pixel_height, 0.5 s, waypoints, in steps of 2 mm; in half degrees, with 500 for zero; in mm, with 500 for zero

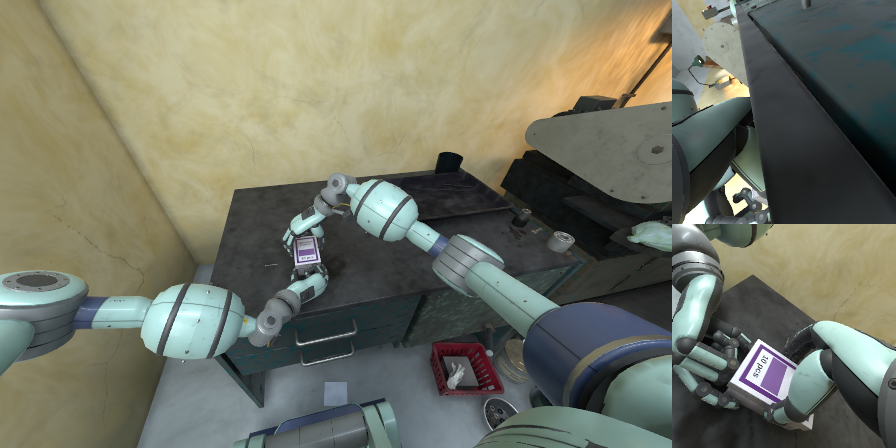R -85 473 452, -1 100 -1, -98 -1 -21, 64, tips 15 8 124, 24 87 125, 6 87 125, -10 44 55. L -75 514 412, -19 27 94, -98 0 -20, 39, tips 15 -10 124, 15 -82 125, 6 -45 63, -10 -43 56. Camera 1202, 0 64 77, 100 0 0

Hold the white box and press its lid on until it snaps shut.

R306251359500500502485t502532495i499484499m500483497r500500500 L308268344500500500485t502470495i502529494m500500500r500500500
